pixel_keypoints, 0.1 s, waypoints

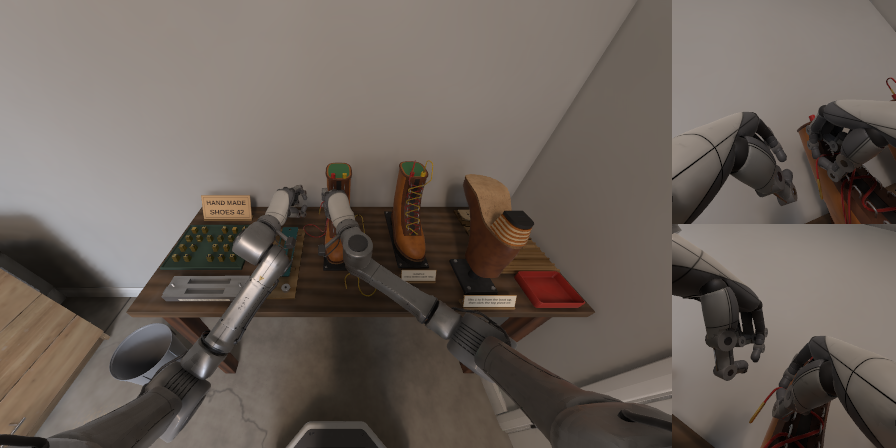R -37 -76 740, -31 -22 92, -12 -96 -26, 0, tips 18 43 123, 20 59 125, 7 48 68, -11 47 60. L -98 -69 722, 47 -7 88, 0 100 8, 4, tips 17 -36 122, 18 -66 124, 7 -47 74, -11 -43 68. Base. Head 0 42. Camera 619, 0 -74 -67

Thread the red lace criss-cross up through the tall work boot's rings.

R499471499488469499488460500t501510497i500492495m500500500r500500500 L443465501469474501469459500t500500500i500499500m499500505r500500502 B500500500 E496499
